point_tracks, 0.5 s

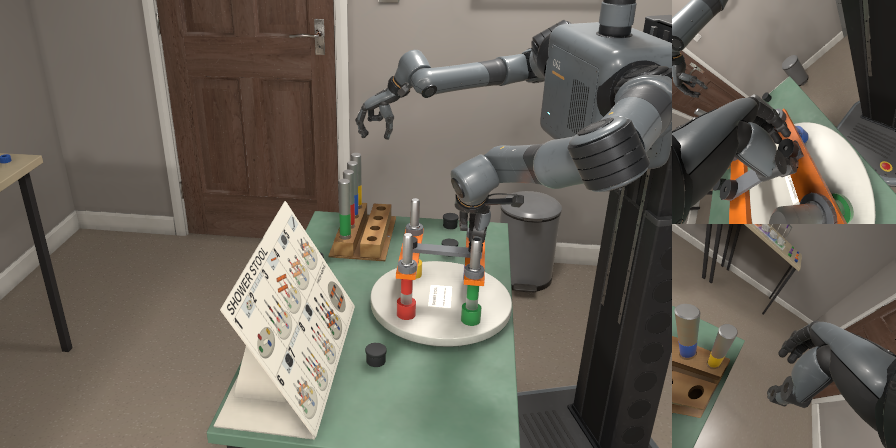R 113 -257 1973, 3 88 47, -93 -15 35, 49, tips 17 14 124, 26 79 124, 6 80 125, -13 41 67. L 307 39 1513, 3 89 46, -21 46 -86, 33, tips 17 -22 123, 26 -71 124, 6 -71 124, -13 -40 66. Base. Camera 916, -3 -89 -46
0: (374.7, 90.9, 1.917)
1: (386.4, 133.4, 1.961)
2: (363.3, 130.8, 1.985)
3: (0.017, 0.014, 0.124)
4: (0.026, 0.079, 0.124)
5: (0.006, 0.080, 0.125)
6: (-0.013, 0.041, 0.067)
10: (479.8, 191.0, 1.458)
11: (475.6, 247.1, 1.491)
12: (476.5, 235.4, 1.536)
13: (0.017, -0.022, 0.123)
14: (0.026, -0.071, 0.124)
15: (0.006, -0.071, 0.124)
16: (-0.013, -0.040, 0.066)
base: (0.000, 0.000, 0.000)

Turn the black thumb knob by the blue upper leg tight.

0: (374.6, 91.0, 1.917)
1: (386.2, 133.5, 1.961)
2: (363.2, 130.9, 1.985)
4: (0.027, 0.080, 0.125)
6: (-0.013, 0.041, 0.066)
10: (479.3, 191.5, 1.459)
11: (472.1, 244.2, 1.504)
12: (478.1, 239.4, 1.523)
13: (0.022, -0.064, 0.106)
14: (0.024, -0.048, 0.117)
15: (0.006, -0.049, 0.116)
16: (-0.013, -0.040, 0.064)
